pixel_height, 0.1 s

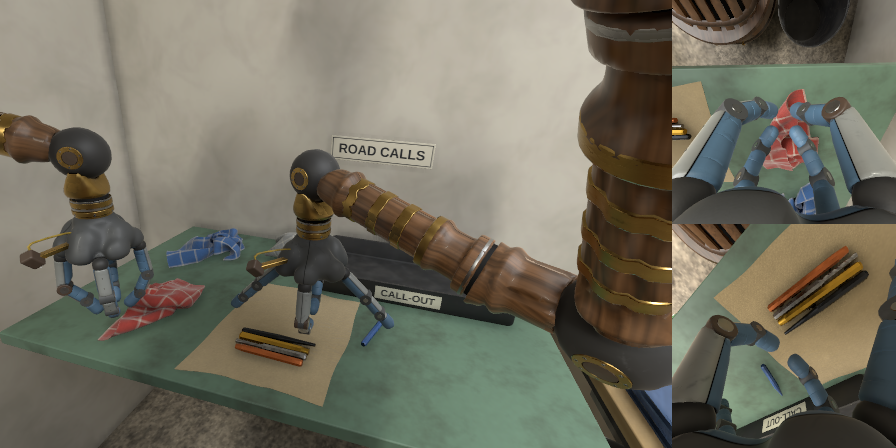R -26 406 531, 0 100 1, 14 -1 99, 23, tips 0 -21 163, 146 0 157, 0 21 163, -147 0 157. L -405 396 544, 0 100 0, -87 0 -50, 31, tips 0 25 179, 25 0 179, 0 -25 179, -25 0 179. Base. Camera 485, 2 36 93, 100 -6 0

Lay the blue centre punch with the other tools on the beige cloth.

R315316083499498500501t500500500i500500500m500500500r499500500 L113300089500500500501t500500500i500500500m500500500r500500500 B500500500
